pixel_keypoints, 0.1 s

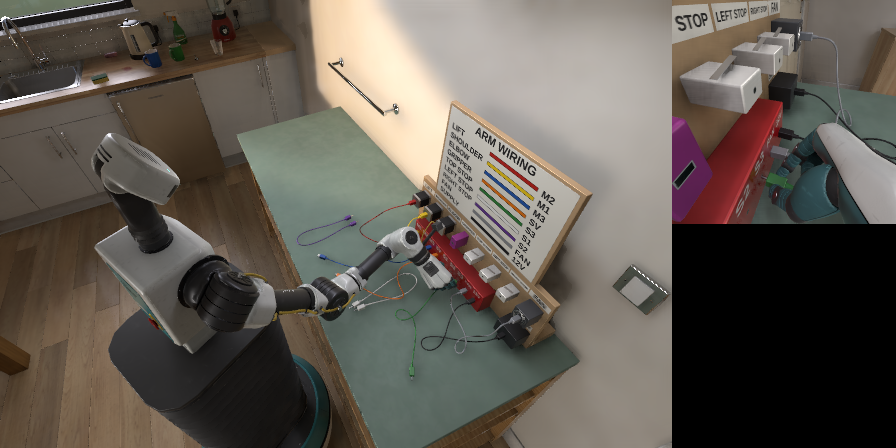R 374 187 1167, 59 42 69, 35 64 -69, 1, tips 16 36 124, 16 59 126, 7 45 62, -10 43 56, -22 42 51. Base. Camera 1039, -6 -69 -72

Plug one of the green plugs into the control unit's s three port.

R601564502615581499616585505t502517494i503482493m500500501r500500500l500500500 B500500500
